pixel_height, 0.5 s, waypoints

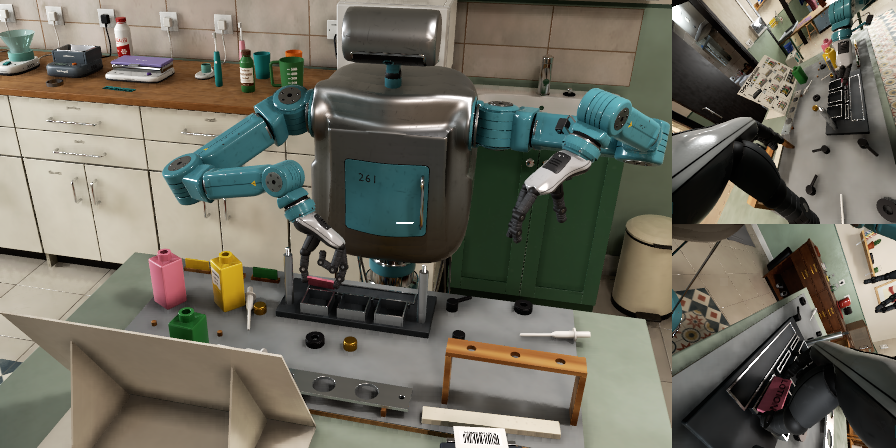R -33 768 1221, -15 94 -31, 97 7 -25, 33, tips 15 14 124, 14 79 125, 6 45 63. L 358 579 1102, 0 100 0, 86 0 51, 96, tips 15 12 123, 21 -106 124, 4 -106 125. Base. Camera 834, 0 46 89, 100 0 0

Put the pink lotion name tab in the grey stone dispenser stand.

R321282061501499501485t501515498i501485498m500500500 L537224254
